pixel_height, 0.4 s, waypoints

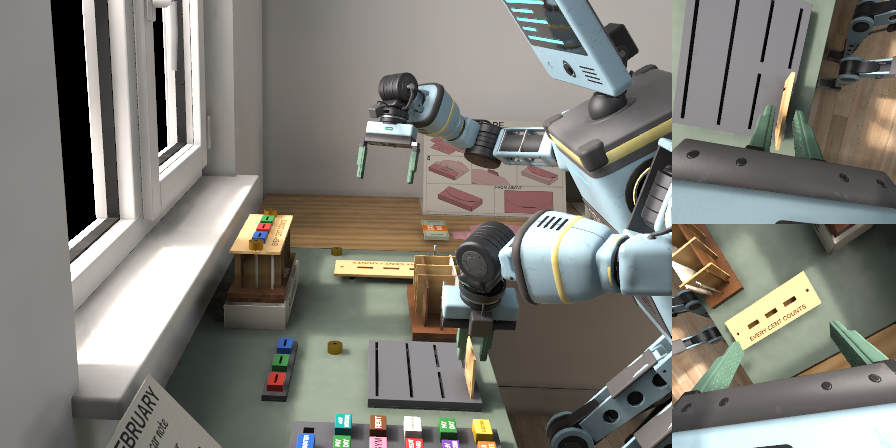R 122 411 1831, -13 93 -34, -93 0 37, 110. L 230 552 1189, 2 93 37, 100 0 -5, 24. Base. Camera 634, 1 28 96, 100 -2 0

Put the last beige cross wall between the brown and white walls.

L471353077500500500500 B500500500
